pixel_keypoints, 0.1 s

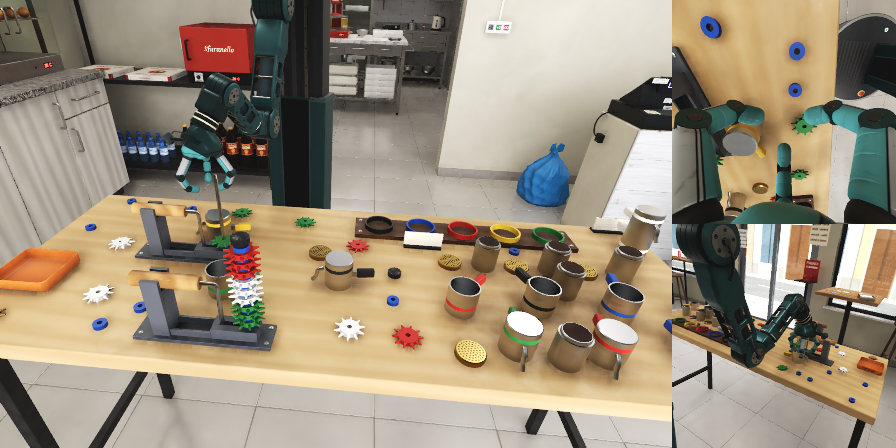R -324 -92 987, -3 86 50, 70 -34 62, 50, tips 0 -33 138, 29 17 138, -29 17 138. Base. Camera 521, 3 -86 -51

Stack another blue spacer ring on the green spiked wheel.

R368397540361468536388455538t500500500i500500500m500500500
